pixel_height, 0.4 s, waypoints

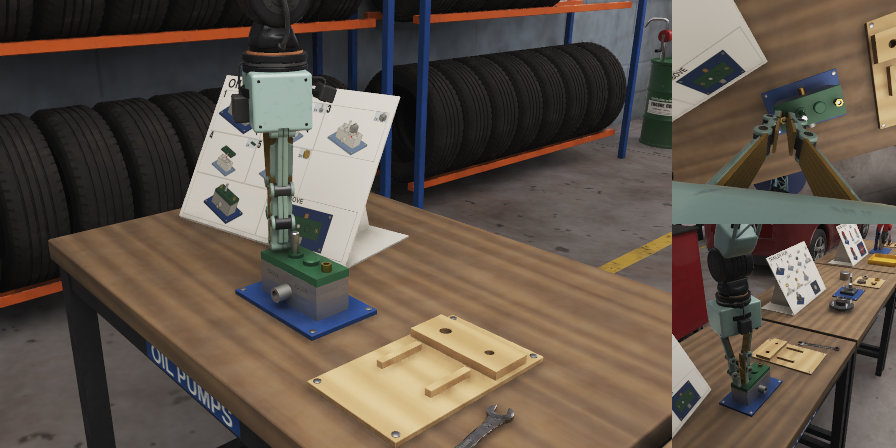R -85 368 968, 0 100 0, 23 0 -97, 12. Base. Camera 467, 0 34 94, 100 1 0

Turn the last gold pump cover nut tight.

R280231099500578500488 B500500500
